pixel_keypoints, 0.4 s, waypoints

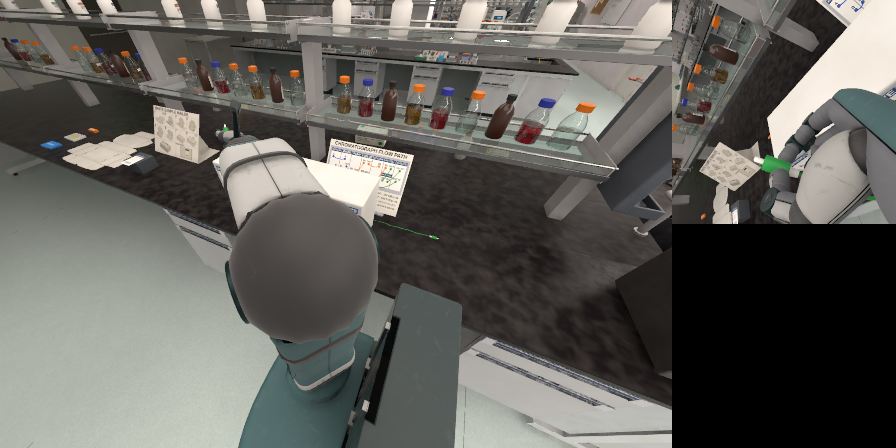R -300 -242 604, -85 -41 33, 41 -12 90, 1, tips 17 35 106, 18 56 108, 6 46 62. Base. Head -66 46. Camera 1595, 0 -70 -72

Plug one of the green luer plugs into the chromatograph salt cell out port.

R420385502386364508390366496t501508496i502492495m500500500 B486500500 E501500
